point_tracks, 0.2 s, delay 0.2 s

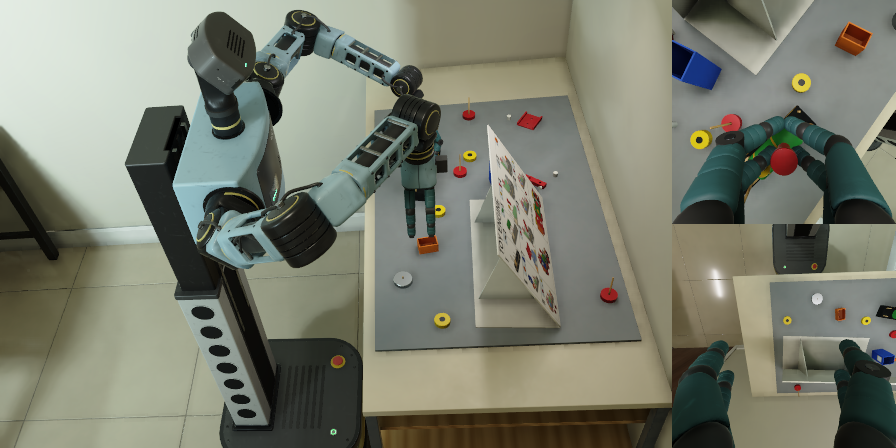R 165 -36 1402, 12 68 72, 6 -73 68, 112, tips 19 -66 131, 19 66 131, -19 66 131, -19 -66 131. L 245 -179 1930, 30 83 48, -84 46 -28, 0, tips 19 7 130, 19 -6 130, -19 -14 131, -19 15 131. Base. Camera 2213, -13 -68 -72
0: (417.1, 159.1, 1.315)
1: (420.4, 229.7, 1.357)
2: (418.8, 181.5, 1.447)
3: (0.019, -0.066, 0.131)
4: (0.019, 0.066, 0.131)
5: (-0.019, 0.066, 0.131)
6: (-0.019, -0.066, 0.131)
10: (415.1, 116.3, 1.872)
11: (423.0, 158.0, 1.927)
12: (429.0, 154.7, 1.932)
13: (0.019, 0.007, 0.130)
14: (0.019, -0.006, 0.130)
15: (-0.019, -0.014, 0.131)
16: (-0.019, 0.015, 0.131)
base: (0.000, 0.000, 0.000)

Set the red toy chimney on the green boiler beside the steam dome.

0: (417.0, 159.1, 1.315)
1: (420.3, 229.7, 1.357)
2: (418.8, 181.4, 1.447)
10: (415.5, 119.5, 1.880)
11: (423.4, 160.9, 1.934)
12: (429.3, 157.7, 1.940)
13: (0.019, 0.005, 0.130)
14: (0.019, -0.003, 0.129)
15: (-0.019, -0.010, 0.129)
16: (-0.019, 0.011, 0.129)
